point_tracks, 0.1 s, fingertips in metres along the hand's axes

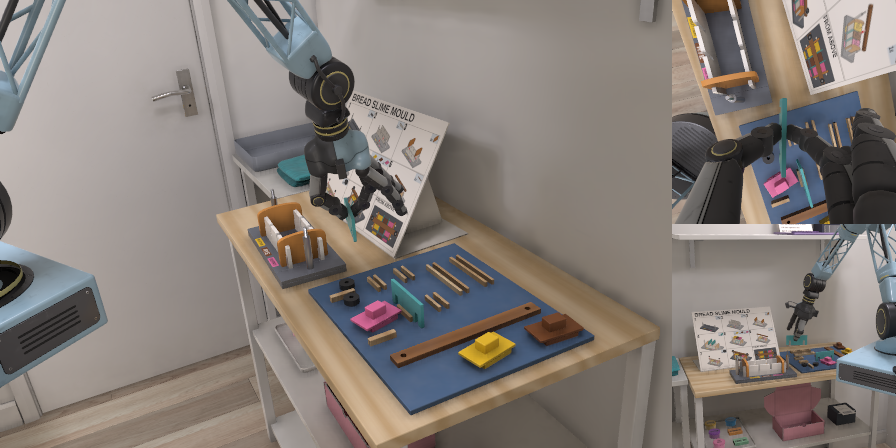R 24 -31 1188, 17 73 67, 97 -22 -1, 0, tips 0 -13 175, 30 102 174, 0 9 177, -30 94 176. Camera 633, -11 -90 -42
0: (336.9, 156.5, 1.108)
1: (342.5, 208.1, 1.188)
2: (352.8, 205.7, 1.188)
3 thumb: (0.000, -0.013, 0.175)
4 index: (0.030, 0.102, 0.174)
5 middle: (0.000, 0.009, 0.177)
6 ring: (-0.030, 0.094, 0.176)

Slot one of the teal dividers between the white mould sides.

0: (325.3, 150.0, 1.120)
1: (335.3, 201.2, 1.199)
2: (345.5, 199.5, 1.196)
3 thumb: (0.000, 0.010, 0.163)
4 index: (0.030, 0.108, 0.170)
5 middle: (0.000, -0.028, 0.154)
